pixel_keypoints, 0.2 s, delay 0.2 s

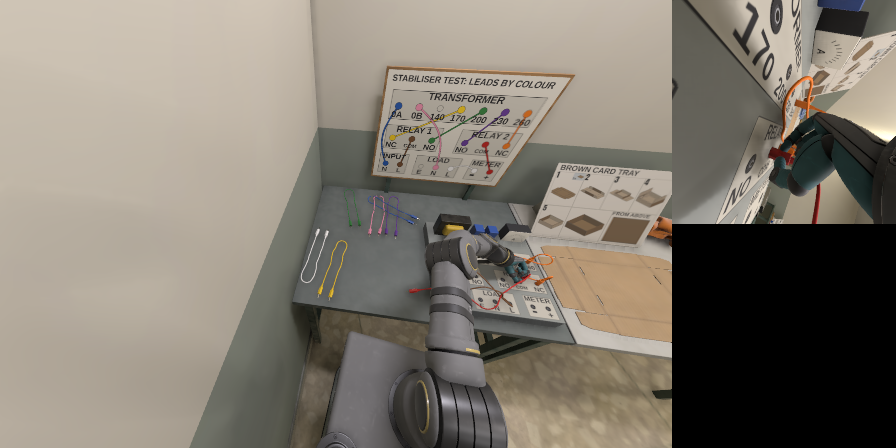R 636 193 761, 45 89 1, 83 -43 36, 2, tips 13 28 91, 15 48 92, 6 38 53. Base. Camera 765, 0 -64 -77

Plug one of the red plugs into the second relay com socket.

R670535498683586495687578500t500497500i500503500m500500500 B500500500
